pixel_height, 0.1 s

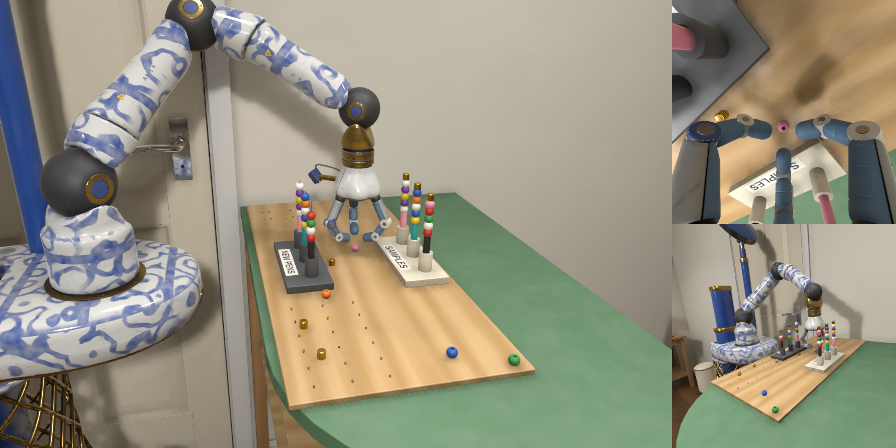R 42 410 950, 0 100 -1, 83 1 56, 30, tips 0 -23 133, 20 11 132, -20 11 133. Base. Camera 446, 0 37 93, 100 -1 0

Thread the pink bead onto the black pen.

R355238034501501499499i500500500m500500500 B500500500
